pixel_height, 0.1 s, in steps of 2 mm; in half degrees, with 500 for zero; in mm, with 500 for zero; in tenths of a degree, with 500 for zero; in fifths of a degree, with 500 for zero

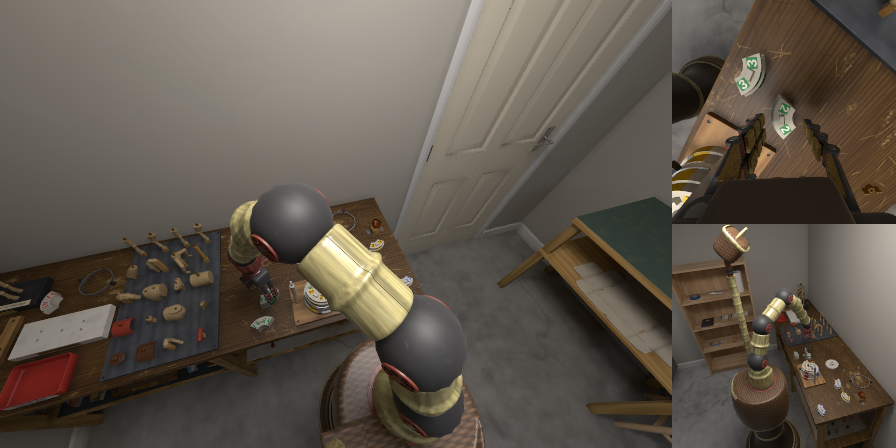R -261 862 352, 0 100 0, -79 0 62, 61. Base. Head -13 52. Camera 1766, 0 79 61, 100 0 0

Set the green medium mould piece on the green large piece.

R265292441 B500500500
